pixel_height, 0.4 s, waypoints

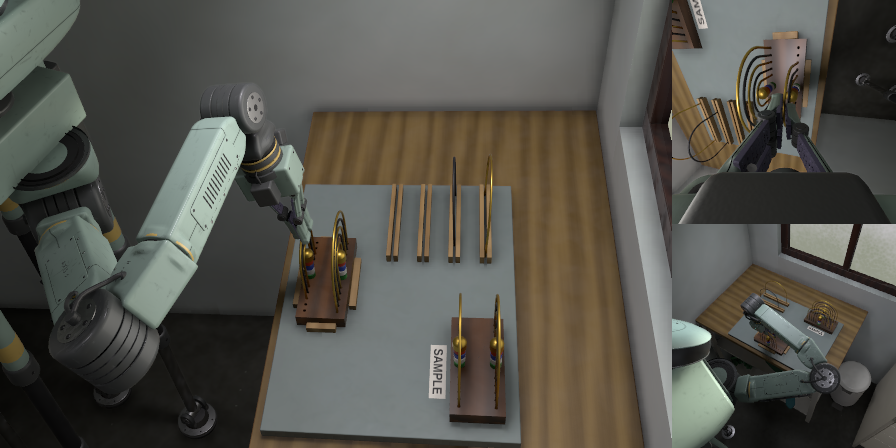R -152 968 883, 24 97 -3, -96 25 13, 2. Base. Camera 1126, -7 74 67, 100 10 0

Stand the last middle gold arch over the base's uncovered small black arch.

R300234141500500500498
